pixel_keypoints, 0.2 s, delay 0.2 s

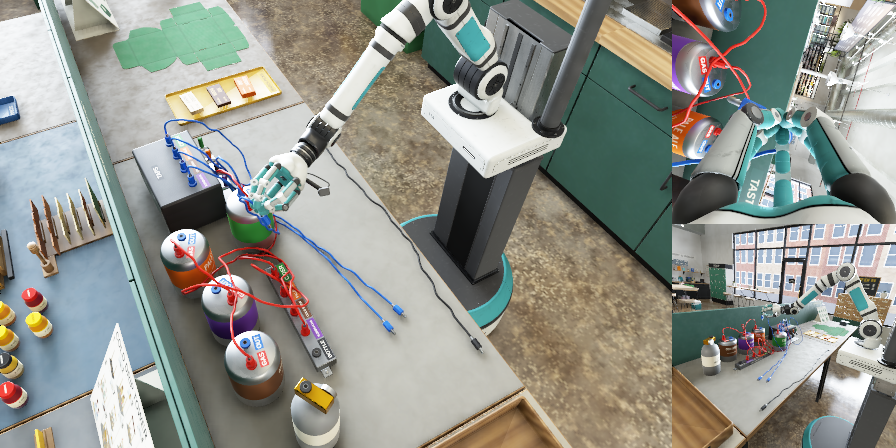R -174 -40 1195, -58 75 -32, -64 -66 -39, 7, tips 0 -11 146, 4 -2 142, 7 8 145, -9 9 145, -13 -4 145. Base. Camera 1285, 0 -63 -78

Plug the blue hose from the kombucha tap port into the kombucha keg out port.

R418425525394484507385468501t500519487i481507485m484479480r518479480l526508481 B500500500
